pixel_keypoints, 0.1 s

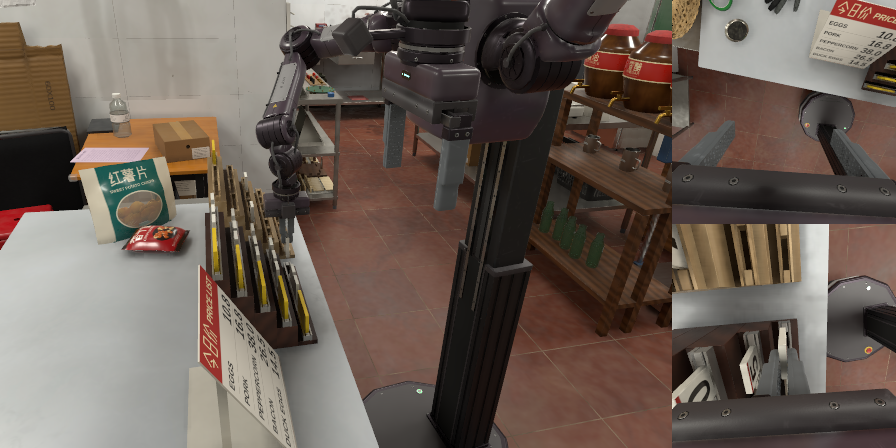R -128 35 1299, -3 89 46, 97 -8 22, 7. L 87 -52 538, -3 89 46, -34 -44 83, 110. Base. Camera 743, 3 -89 -46

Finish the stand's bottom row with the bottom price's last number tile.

R452469494449532494456531493 L592254501554397501610462501 B500500500
